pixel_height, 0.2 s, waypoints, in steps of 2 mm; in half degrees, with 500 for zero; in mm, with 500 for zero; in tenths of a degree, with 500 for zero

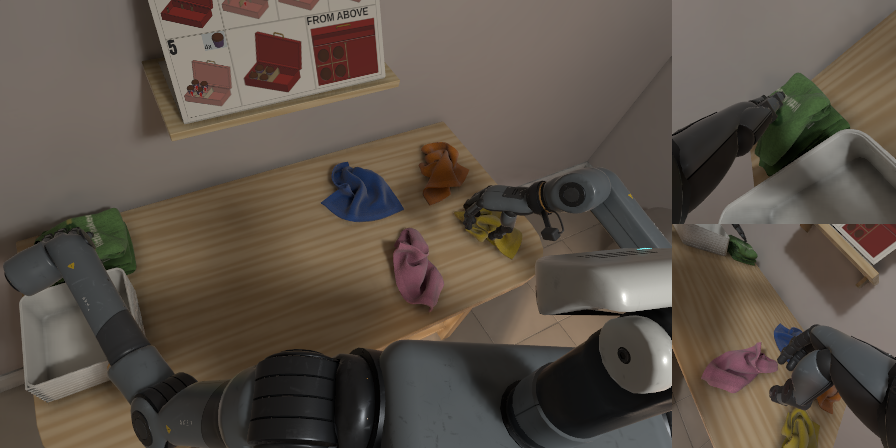R 391 754 551, -1 100 0, -82 -1 58, 35, tips 17 21 123, 26 72 125, 6 72 125, -15 72 121. L -476 910 483, -1 100 0, 41 0 -91, 28, tips 58 -103 74, 33 -142 97, 6 -153 101, -22 -144 97. Base. Camera 1757, 8 81 58, 100 -10 0

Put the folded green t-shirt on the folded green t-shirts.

Rt500500500i500499500m500500500r500500500 L078272421t500500500i500500501m500500500r500500499 B500500500
